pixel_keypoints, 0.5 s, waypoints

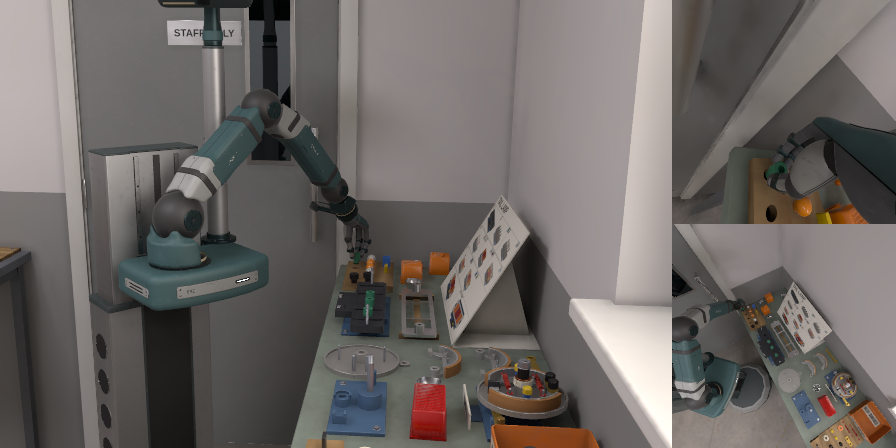R 59 85 2216, -1 97 23, 67 -16 73, 13, tips 15 32 124, 24 59 126, 6 62 125. Base. Camera 627, 1 -97 -23

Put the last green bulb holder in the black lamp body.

R524472459520534462525533457t501511497i499494498m500494498 B500500500
